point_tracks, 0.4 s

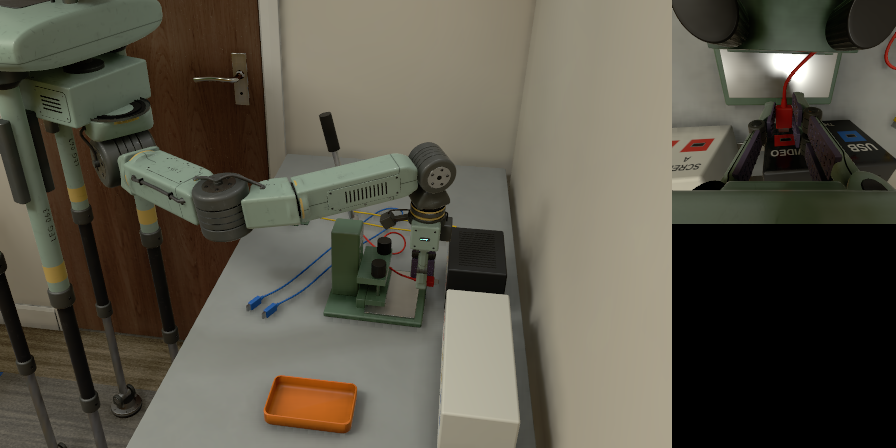R 167 101 1295, 1 81 59, 17 -58 80, 20. Base. Camera 815, -1 -86 -51
0: (425.2, 224.9, 1.225)
1: (420.1, 281.3, 1.279)
2: (421.5, 268.0, 1.311)
base: (0.000, 0.000, 0.000)

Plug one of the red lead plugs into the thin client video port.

0: (425.7, 224.5, 1.225)
1: (420.9, 277.6, 1.287)
2: (421.6, 271.1, 1.303)
